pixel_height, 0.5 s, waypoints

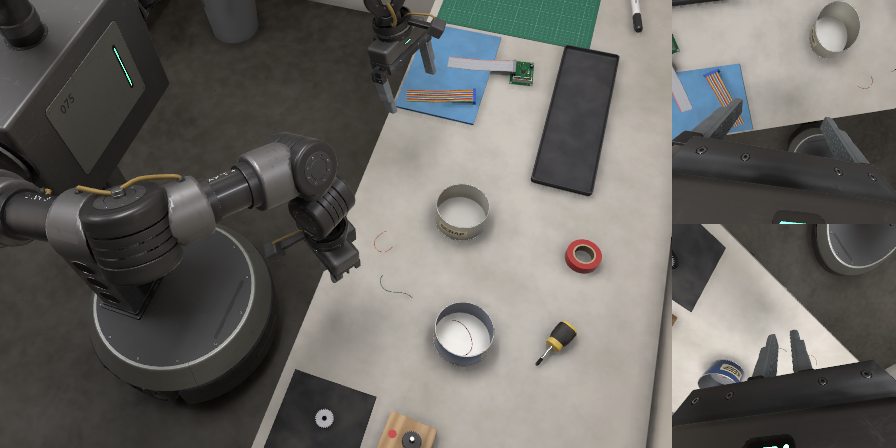R -68 972 489, 0 100 0, -58 0 81, 18. L 84 914 841, 25 95 -19, -65 2 -76, 110. Camera 1088, -5 86 51, 100 6 0

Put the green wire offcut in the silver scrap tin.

R369270092500576500500 L409082175502499502500
